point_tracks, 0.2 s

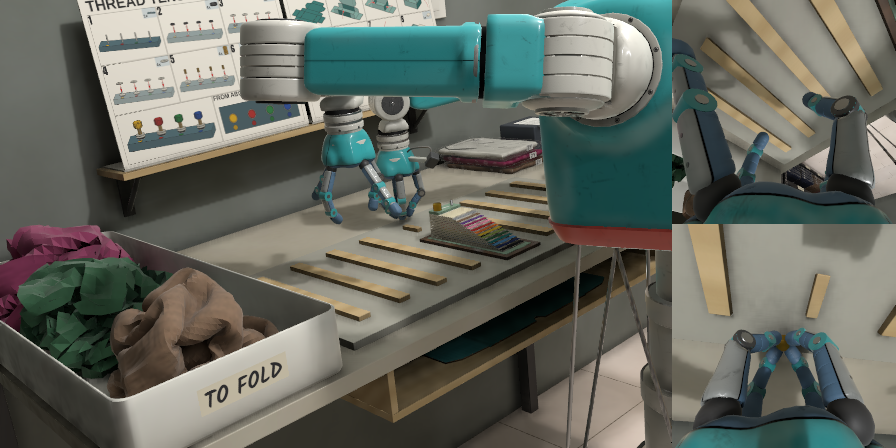R 125 -23 1562, 13 95 28, -99 14 0, 10, tips 0 -13 122, 11 0 123, 0 10 122, -12 0 123. L 30 -22 1275, 13 95 28, 76 -28 58, 57, tips 0 35 124, 97 0 108, 0 -36 123, -95 0 110. Base. Camera 456, -13 -95 -27
0: (393.2, 149.9, 1.529)
1: (408.0, 209.9, 1.562)
2: (392.7, 212.0, 1.562)
3: (0.000, -0.013, 0.122)
4: (0.011, 0.000, 0.123)
5: (0.000, 0.010, 0.122)
6: (-0.012, 0.000, 0.123)
10: (344.3, 133.5, 1.241)
11: (372.6, 202.2, 1.297)
12: (335.4, 215.5, 1.252)
13: (0.000, 0.035, 0.124)
14: (0.097, 0.000, 0.108)
15: (0.000, -0.036, 0.123)
16: (-0.095, 0.000, 0.110)
base: (0.000, 0.000, 0.000)

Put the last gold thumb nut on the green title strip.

0: (392.6, 140.8, 1.523)
1: (404.8, 201.3, 1.559)
2: (395.3, 203.5, 1.553)
3: (0.000, -0.003, 0.117)
4: (-0.005, 0.000, 0.113)
5: (0.000, -0.003, 0.115)
6: (0.003, 0.000, 0.114)
10: (344.3, 133.5, 1.241)
11: (372.7, 202.1, 1.297)
12: (335.4, 215.5, 1.252)
13: (0.000, 0.036, 0.123)
14: (0.097, 0.000, 0.109)
16: (-0.097, 0.000, 0.109)
